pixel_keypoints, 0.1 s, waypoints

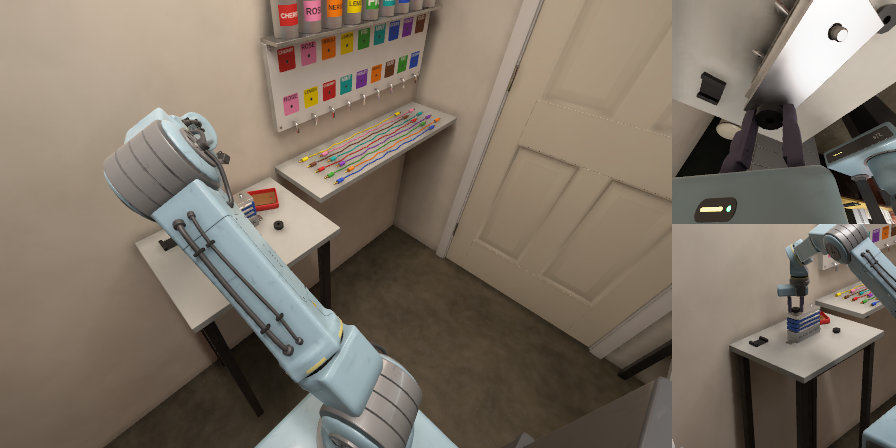R -307 -46 787, 0 72 69, 100 -3 3, 28. Base. Camera 635, 0 -72 -69

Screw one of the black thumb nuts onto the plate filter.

R366414501377473502384472500 B500500500
